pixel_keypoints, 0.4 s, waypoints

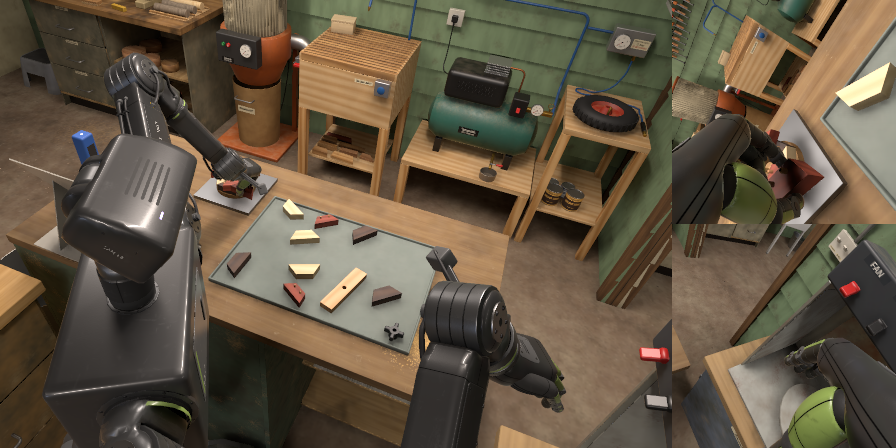R 211 216 620, -7 74 67, 98 -7 19, 96, tips 15 -12 123, 21 106 124, 4 106 125, -13 107 122, -28 104 102. L -267 -103 1387, -32 52 79, -49 62 -61, 13, tips 15 -27 124, 15 -66 125, 6 -44 64, -10 -41 57, -22 -41 52. Base. Camera 991, 7 -74 -67

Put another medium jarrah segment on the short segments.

R689664501617752501698734501 L389382530386420536390417528t502483495i502516495m500499499r500499499l500499499 B500500500
